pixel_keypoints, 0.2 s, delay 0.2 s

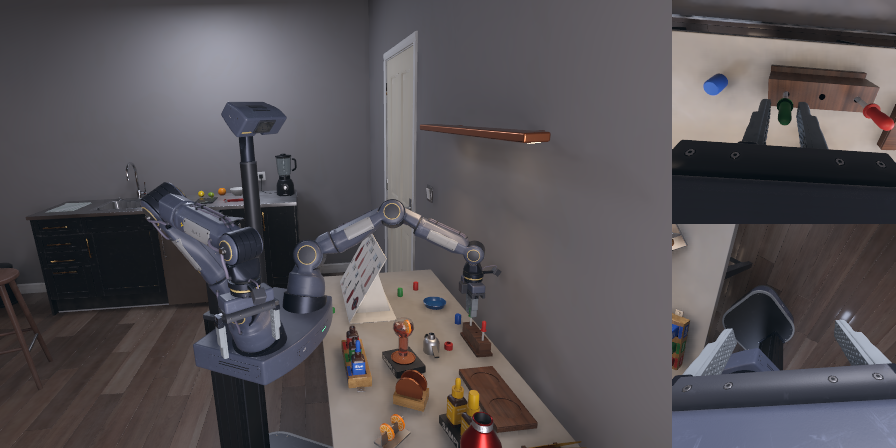R -187 260 905, 4 96 26, -81 18 -55, 110. L 486 313 1474, 4 97 26, 7 26 -96, 29. Base. Camera 808, -4 -96 -26

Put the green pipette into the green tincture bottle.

R410600500 L635582500636632503632625496 B500500500
